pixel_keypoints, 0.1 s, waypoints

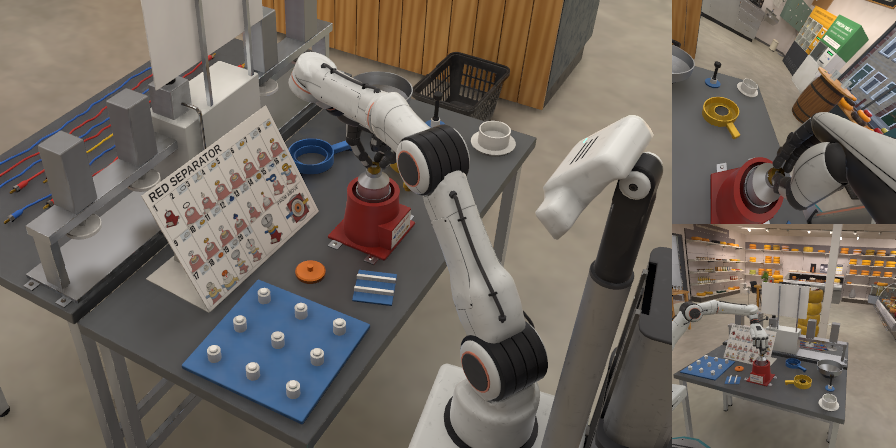R 89 -148 1881, 5 75 66, 96 -22 17, 9, tips 22 51 174, 33 78 177, 8 83 177, -15 61 79, -31 59 72. Base. Camera 2086, 0 -76 -65

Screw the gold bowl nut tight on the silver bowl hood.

R535339503533406502541405500t501512496i499493497m500489495r500500500l501500500 B500500500
